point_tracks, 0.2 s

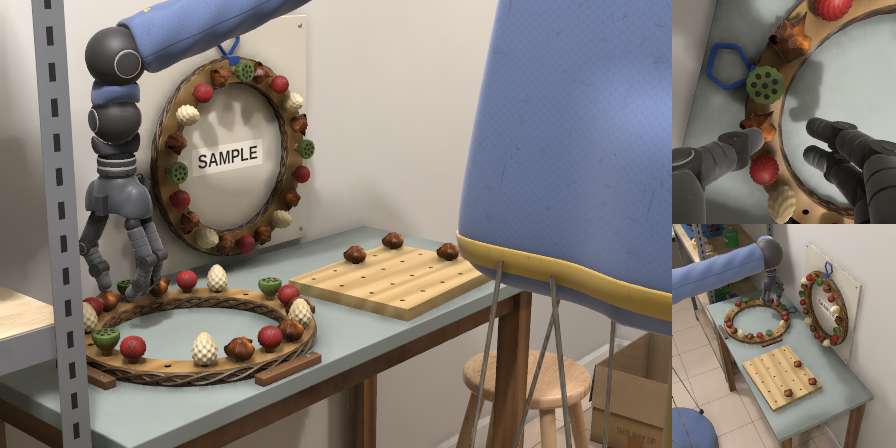R -343 92 1538, -3 96 28, 92 14 -38, 40, tips 0 -31 176, 15 31 178, -15 31 178. Base. Camera 546, 0 -97 -25
0: (117.5, 208.4, 1.504)
1: (104.6, 277.7, 1.549)
2: (135.8, 283.8, 1.527)
3: (0.000, -0.031, 0.176)
4: (0.015, 0.031, 0.178)
5: (-0.015, 0.031, 0.178)
base: (0.000, 0.000, 0.000)

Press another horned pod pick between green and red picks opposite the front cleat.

0: (118.4, 203.4, 1.504)
1: (105.4, 273.2, 1.550)
2: (139.6, 278.9, 1.525)
3: (0.000, -0.036, 0.178)
4: (0.015, 0.033, 0.178)
5: (-0.015, 0.032, 0.178)
